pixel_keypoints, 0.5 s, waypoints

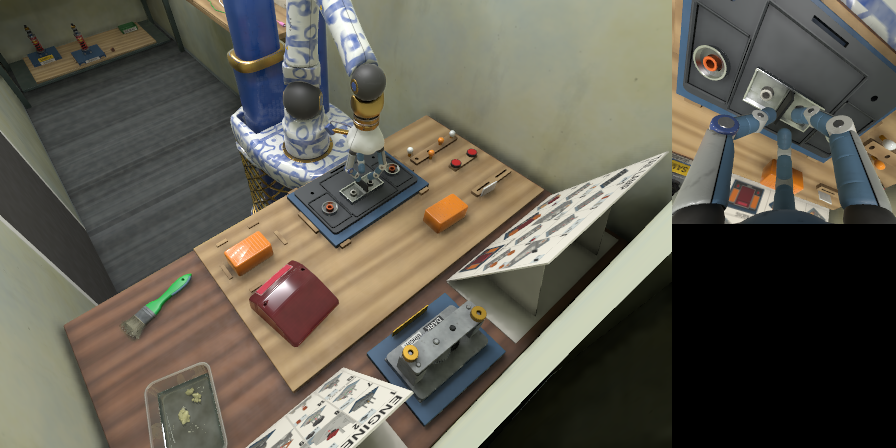R 71 -131 1013, 1 67 74, 77 -48 42, 21, tips 0 -19 147, 16 9 147, -15 10 146. Base. Camera 1574, -2 -62 -79

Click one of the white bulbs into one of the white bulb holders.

R540354512529418510544406513t500495500i505503500m495502500 B500500500
